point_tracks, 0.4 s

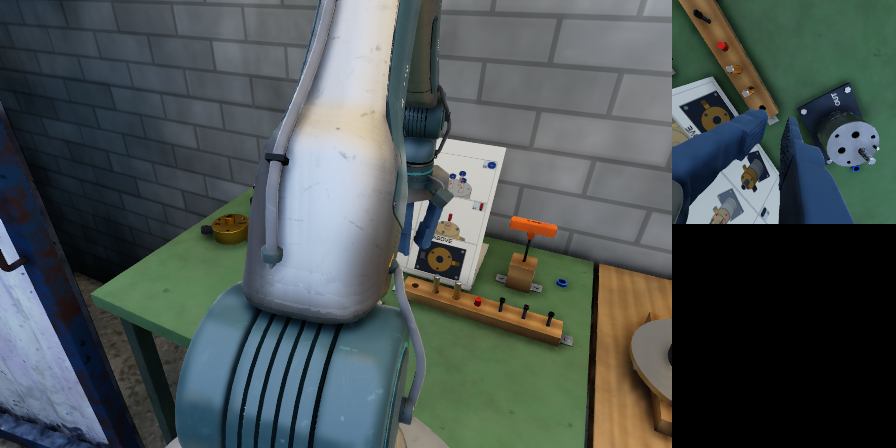R 131 40 813, 0 86 52, -96 16 -25, 20. Base. Camera 601, -2 -85 -52
0: (410.9, 186.4, 0.751)
1: (415.3, 242.7, 0.818)
2: (395.4, 246.3, 0.808)
base: (0.000, 0.000, 0.000)

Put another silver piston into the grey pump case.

0: (441.6, 209.8, 0.781)
1: (442.6, 260.7, 0.853)
2: (426.9, 267.5, 0.835)
